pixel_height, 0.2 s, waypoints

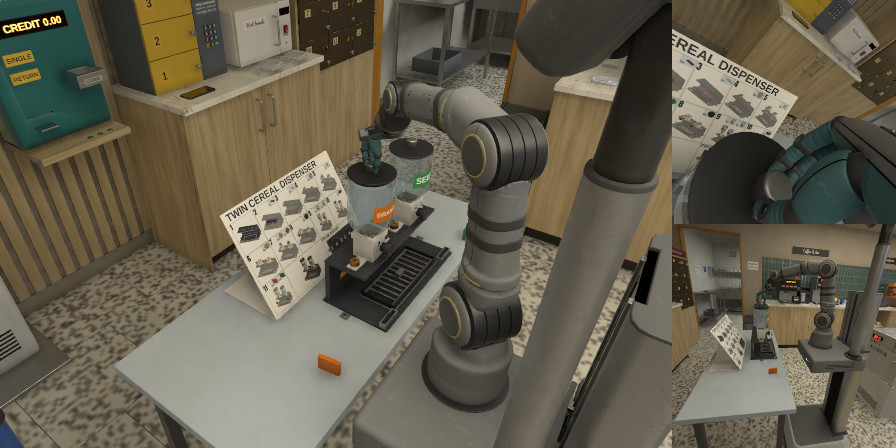R 76 501 945, 1 100 -1, -34 1 94, 20, tips 13 22 104, 18 55 106, 4 54 105. Base. Camera 887, -1 57 82, 100 1 0

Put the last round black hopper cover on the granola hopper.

R371164385500500500485t503521493i499486495m500495498 B500500500
